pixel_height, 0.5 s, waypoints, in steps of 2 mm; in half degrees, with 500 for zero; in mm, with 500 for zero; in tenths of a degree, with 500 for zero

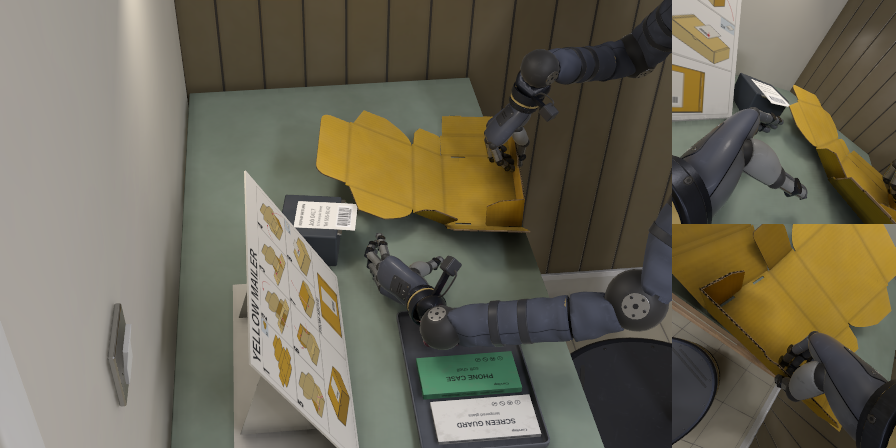R 355 1177 1545, 35 93 7, -93 36 -12, 0, tips 15 39 123, 22 53 123, 4 51 121, -12 52 122, -28 55 109. L 121 1169 1274, 27 29 92, 93 16 -32, 96, tips 15 12 123, 21 -106 124, 4 -107 125, -12 -107 122, -28 -105 102. Base. Camera 2017, -1 65 76, 100 1 0

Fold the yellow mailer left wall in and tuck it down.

R520161420500500499500t495527487i499492497m501486491r500500500l500500500 L405239425500506500500t500500501i500499500m500500500r500500500l500500500 B500500500
